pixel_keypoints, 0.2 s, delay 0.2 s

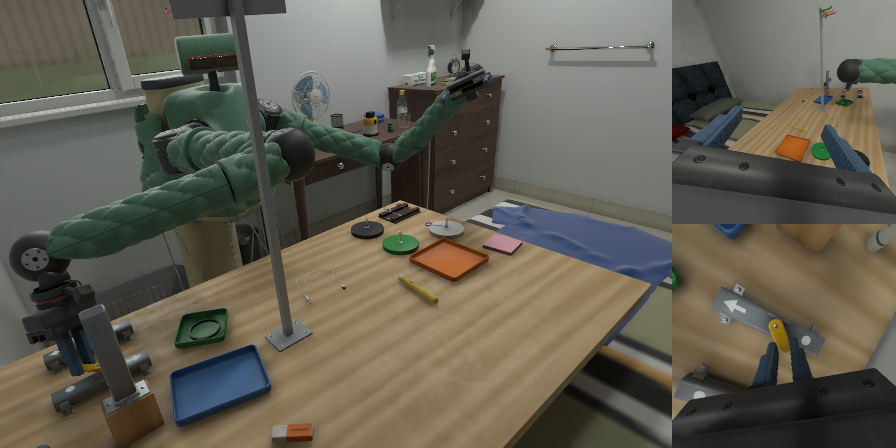R -458 254 746, 24 96 16, -22 22 -95, 17. L 364 -373 1167, -35 48 -80, -82 26 52, 110. Base. Camera 555, -8 -90 -42

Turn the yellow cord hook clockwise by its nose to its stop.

R233608516266691507247704526 L631289500 B500500500
